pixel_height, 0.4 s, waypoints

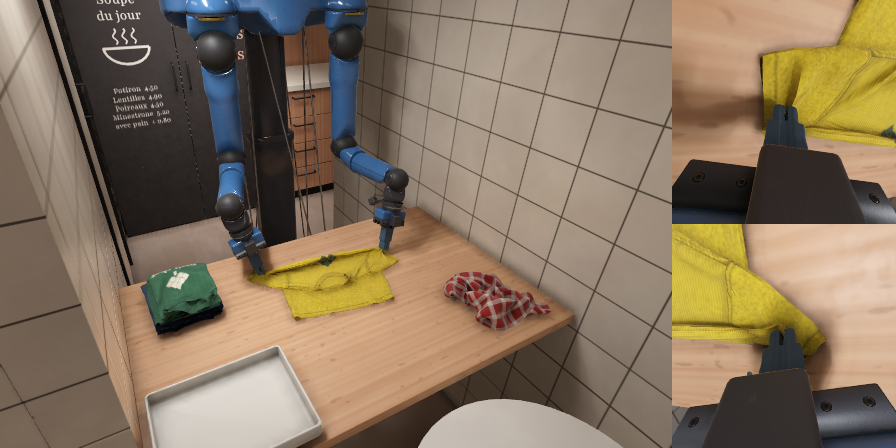R -226 788 1029, 30 95 -5, -84 24 -48, 3. L 169 792 1172, -15 94 -29, -86 -27 -44, 2. Base. Camera 829, 1 52 86, 100 -1 0

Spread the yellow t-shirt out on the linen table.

R256269023508499504498 L380245023507501505499 B500500500
